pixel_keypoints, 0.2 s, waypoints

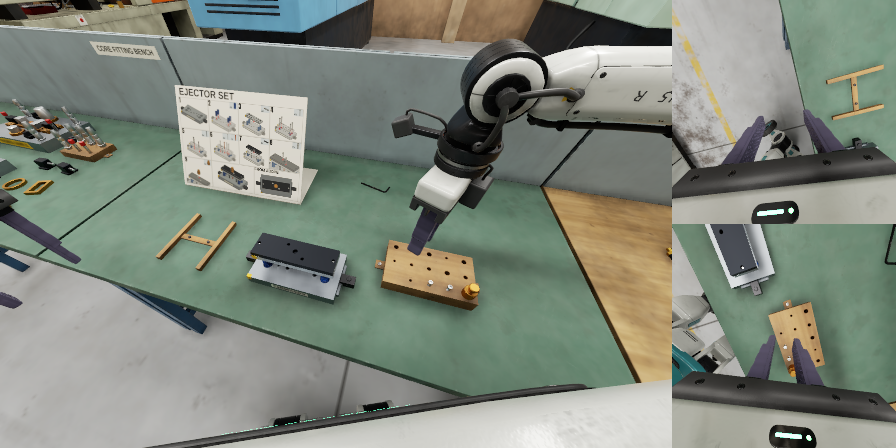R 158 30 416, -1 65 76, 66 -57 49, 32. L -474 84 359, 0 66 75, 39 -69 60, 72. Base. Head -7 49. Camera 496, 0 -66 -75

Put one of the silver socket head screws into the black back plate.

R627482524594559523605537513 L122505500237544500169615500 B500500500
